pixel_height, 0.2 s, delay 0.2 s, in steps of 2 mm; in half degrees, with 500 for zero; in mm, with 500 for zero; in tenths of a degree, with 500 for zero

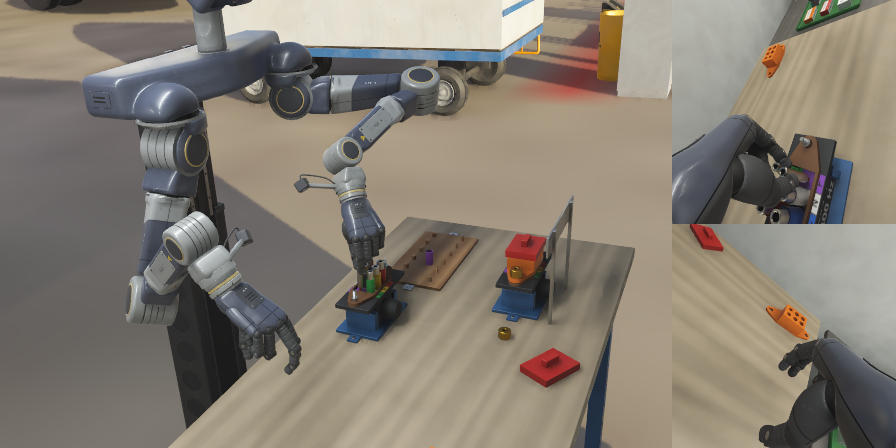R -156 661 979, 0 100 0, 88 0 -47, 69, tips 15 5 125, 24 88 126, 6 89 126, -10 40 66, -21 39 60. L 1 678 1322, 1 100 -1, -29 1 96, 1, tips 15 -36 124, 16 -58 125, 7 -44 66, -10 -42 59, -21 -40 53. Base. Camera 1668, -3 40 92, 100 7 0

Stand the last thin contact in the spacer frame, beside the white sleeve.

R269357503500500500501t500500500i500500500m500500500r500500500l500500500 L358266494500500500499t500497499i500504499m500500500r500500500l500500499
